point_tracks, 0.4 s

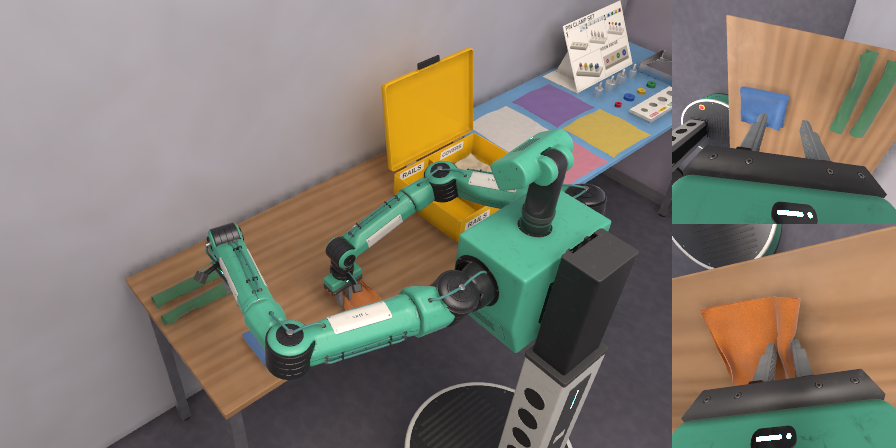R 25 230 1984, 5 71 70, -79 45 -41, 23. L -273 191 1734, 0 73 68, -61 -54 59, 49. Base. Camera 1519, -1 -74 -67
0: (341.6, 271.9, 1.900)
1: (348.6, 294.1, 1.993)
2: (337.5, 301.2, 1.975)
10: (228.5, 263.1, 1.653)
11: (227.2, 286.3, 1.754)
12: (240.4, 301.8, 1.714)
base: (0.000, 0.000, 0.000)

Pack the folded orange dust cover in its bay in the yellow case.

0: (343.1, 271.5, 1.905)
1: (348.8, 294.7, 1.995)
2: (340.8, 299.9, 1.982)
10: (228.4, 263.1, 1.653)
11: (227.1, 286.3, 1.754)
12: (240.3, 301.8, 1.714)
